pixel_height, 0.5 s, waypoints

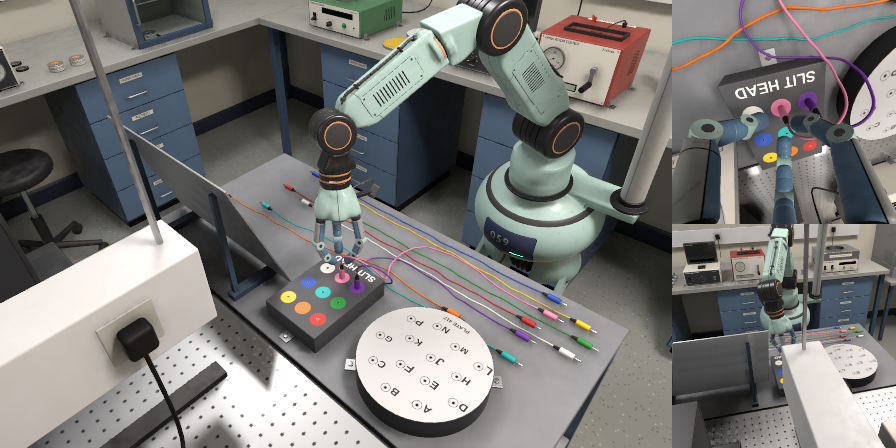R -19 666 723, 2 97 -25, 9 -25 -96, 25, tips 0 -27 144, 14 9 147, -15 9 146. Base. Camera 766, -3 63 78, 100 4 0

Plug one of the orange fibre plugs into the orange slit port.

R318206139536479518498t500504503i501500500m499500500 B500500500
